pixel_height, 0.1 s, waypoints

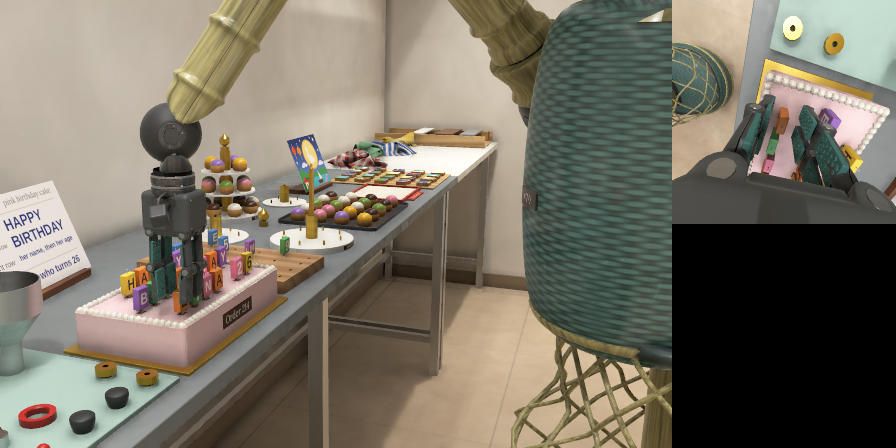R -240 333 984, -1 100 0, -94 -1 35, 34. Base. Camera 447, 0 23 97, 100 0 0

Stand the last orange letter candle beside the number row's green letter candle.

R179259153500500500540 B501500500
